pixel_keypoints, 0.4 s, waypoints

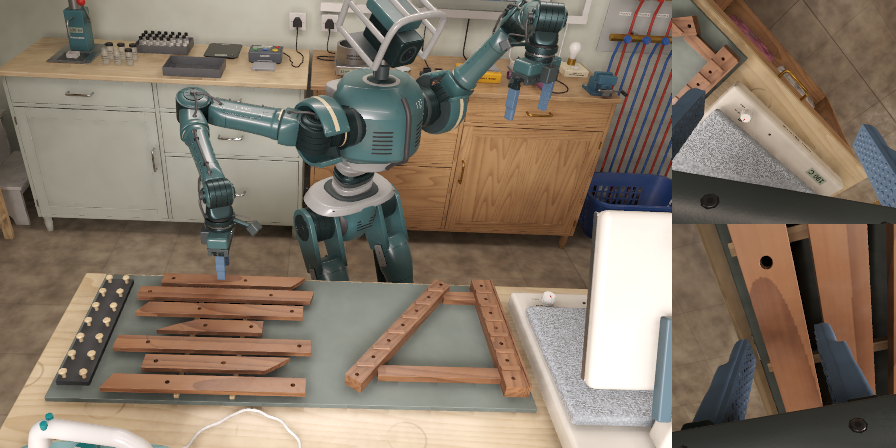R -274 106 1423, -5 84 54, 1 54 -84, 45. L 444 -266 1362, -5 84 54, 81 -29 51, 110. Base. Camera 952, 5 -83 -55

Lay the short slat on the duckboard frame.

R386520513391568513387592513 L700252500 B500500500
